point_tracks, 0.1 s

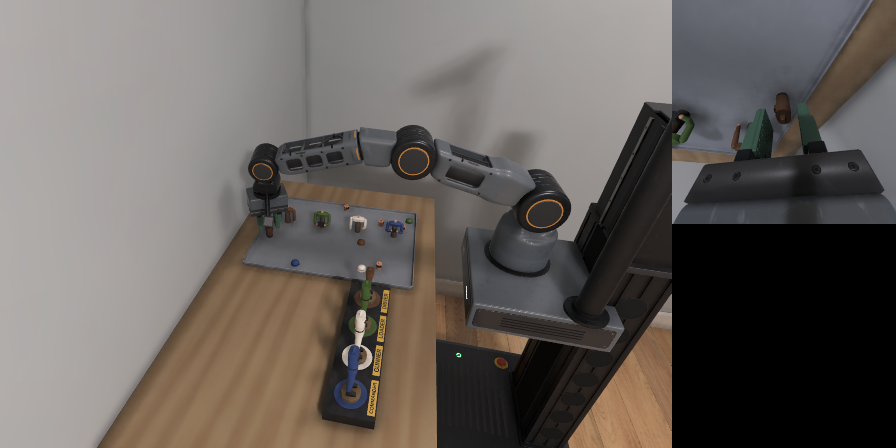R -179 -6 1091, -8 73 68, -94 17 -29, 33. Base. Camera 683, 3 -81 -58
0: (265.6, 185.0, 1.009)
1: (277.1, 219.1, 1.098)
2: (257.4, 222.5, 1.083)
base: (0.000, 0.000, 0.000)

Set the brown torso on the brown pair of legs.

0: (266.4, 189.6, 1.017)
1: (277.7, 223.2, 1.106)
2: (258.2, 226.5, 1.091)
base: (0.000, 0.000, -0.001)
